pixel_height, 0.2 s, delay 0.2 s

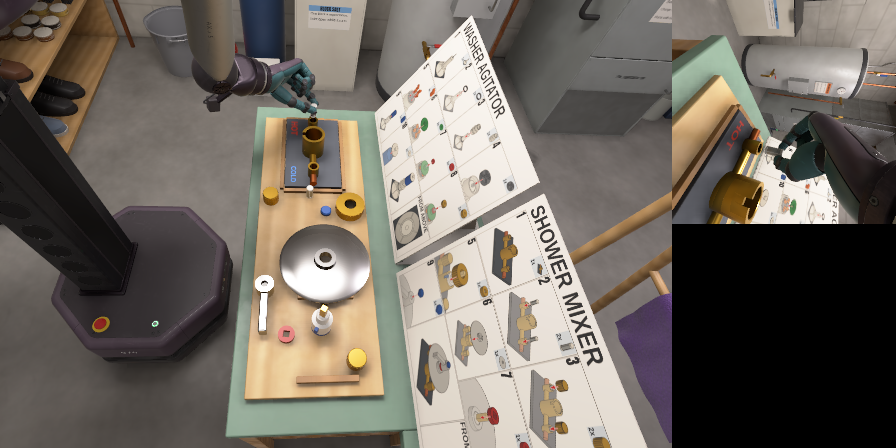R -1 576 667, 78 61 -12, 15 0 99, 1, tips 16 36 124, 16 60 125, 6 45 63, -10 42 56, -22 42 51. Base. Camera 668, 7 84 53, 100 -9 0

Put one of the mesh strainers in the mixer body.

R311108085504500498499t501512497i502490496m500500500r500499501l500500500 B500500500
